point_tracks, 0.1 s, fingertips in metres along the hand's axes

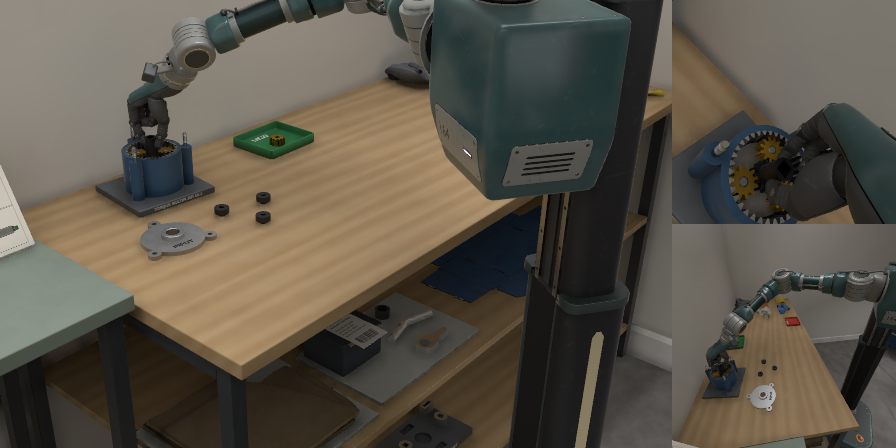R -348 -158 1680, 0 89 46, -88 -22 43, 8, tips 15 31 124, 15 64 125, 7 44 69, -10 40 61, -21 40 55. Base. Camera 731, 1 -89 -45
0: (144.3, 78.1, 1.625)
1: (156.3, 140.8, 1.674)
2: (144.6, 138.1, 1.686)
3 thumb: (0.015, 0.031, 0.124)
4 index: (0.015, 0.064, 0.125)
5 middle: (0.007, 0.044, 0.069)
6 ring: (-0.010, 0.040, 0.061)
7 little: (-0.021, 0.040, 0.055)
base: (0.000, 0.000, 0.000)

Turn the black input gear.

0: (144.6, 78.1, 1.625)
1: (154.5, 140.4, 1.675)
2: (146.4, 138.4, 1.684)
3 thumb: (0.016, 0.041, 0.122)
4 index: (0.016, 0.054, 0.122)
5 middle: (0.007, 0.044, 0.067)
6 ring: (-0.010, 0.040, 0.059)
7 little: (-0.021, 0.040, 0.053)
